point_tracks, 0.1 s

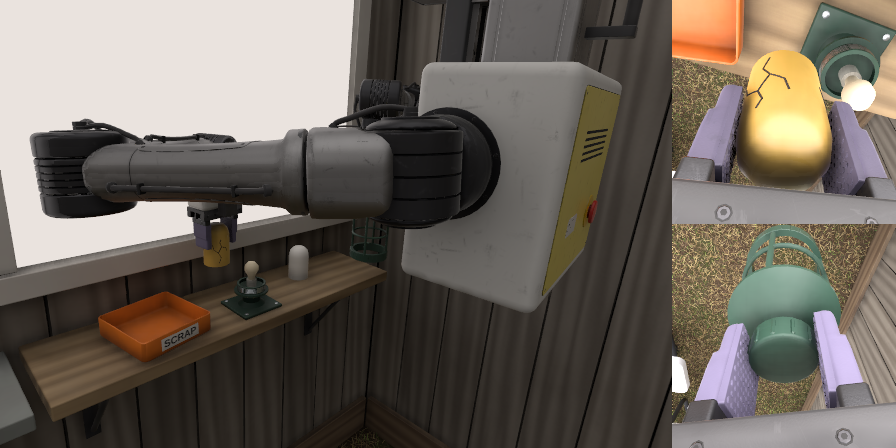R 73 -62 830, -6 96 28, 40 -24 88, 39. L -244 29 864, -6 96 29, 59 -20 79, 51. Base. Camera 464, 6 -96 -29
0: (377.7, 128.5, 0.796)
1: (367.5, 193.7, 0.804)
2: (377.2, 188.6, 0.856)
10: (213.7, 179.3, 0.830)
11: (228.9, 233.5, 0.892)
12: (200.7, 241.5, 0.836)
base: (0.000, 0.000, 0.000)

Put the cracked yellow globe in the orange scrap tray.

0: (377.7, 128.1, 0.796)
1: (368.3, 192.9, 0.809)
2: (376.4, 188.7, 0.852)
10: (186.1, 183.5, 0.798)
11: (202.7, 239.7, 0.859)
12: (173.8, 247.7, 0.807)
